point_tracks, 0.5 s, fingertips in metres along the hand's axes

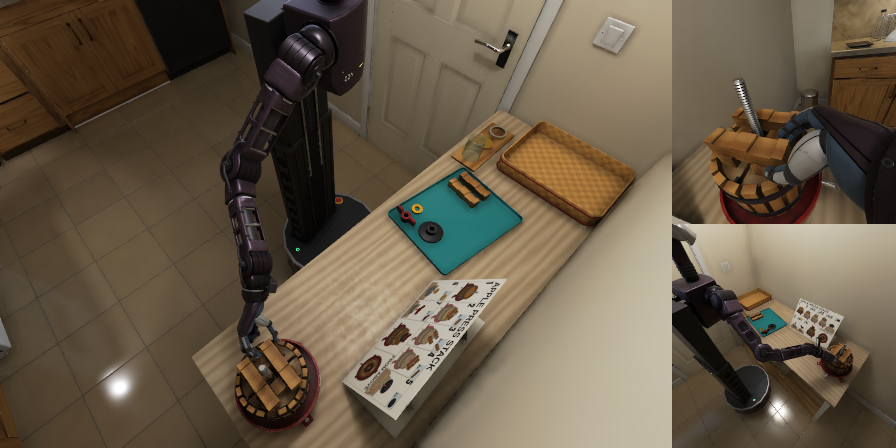R -170 297 856, 51 82 26, -75 58 -33, 41, tips 13 13 104, 20 66 106, 5 66 105, -8 34 55, -18 33 48. Base. Camera 1066, -2 -53 -85
0: (236.3, 307.8, 0.824)
1: (275.2, 336.5, 0.866)
2: (255.0, 353.7, 0.846)
3 thumb: (0.013, 0.013, 0.104)
4 index: (0.020, 0.066, 0.106)
5 middle: (0.005, 0.066, 0.105)
6 ring: (-0.008, 0.034, 0.055)
7 little: (-0.018, 0.033, 0.048)
base: (0.000, 0.000, 0.000)

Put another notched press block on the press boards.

0: (230.3, 300.9, 0.784)
1: (271.5, 331.4, 0.825)
2: (250.1, 349.3, 0.805)
3 thumb: (0.013, 0.012, 0.104)
6 ring: (-0.008, 0.033, 0.055)
7 little: (-0.018, 0.033, 0.049)
